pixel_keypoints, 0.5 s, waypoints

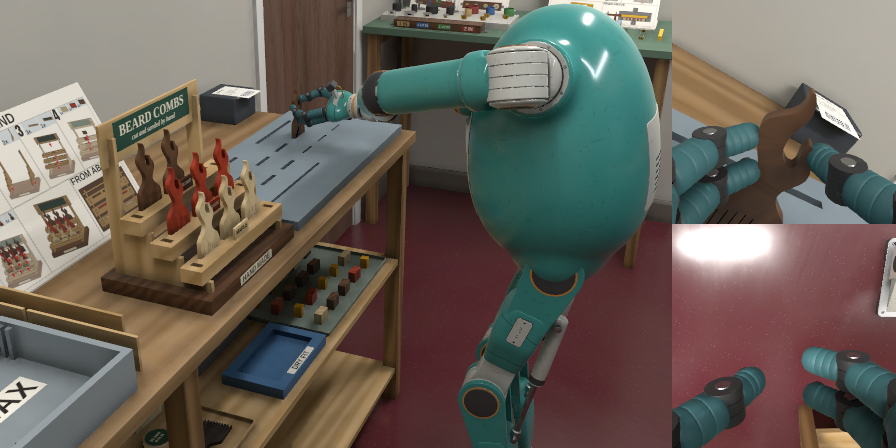R 557 135 2260, -1 89 45, -38 41 -83, 21, tips 0 -20 146, 12 18 146, -12 18 146. L -90 -299 2082, -89 -9 46, 34 -79 51, 25, tips 0 21 145, 12 -21 146, -12 -21 146. Base. Camera 1586, -1 -90 -43

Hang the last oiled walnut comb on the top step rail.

R707514500703566502700578499t500500500i500500500m500500500 L509293464468285463463298466t500487495i500510497m500509497 B500500500
